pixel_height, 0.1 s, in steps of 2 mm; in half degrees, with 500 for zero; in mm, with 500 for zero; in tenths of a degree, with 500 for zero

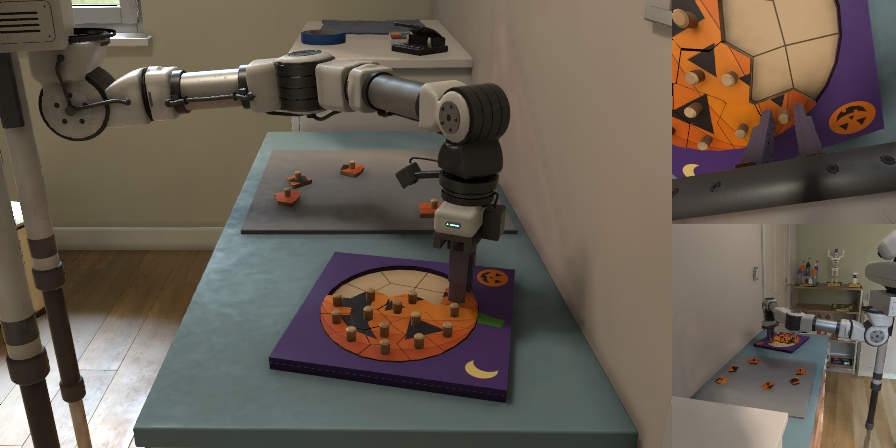R 153 417 794, -1 100 0, 43 0 90, 22. Base. Camera 1229, 0 38 92, 100 1 0

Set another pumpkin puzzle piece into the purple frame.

R460279411500500500500 B500500500
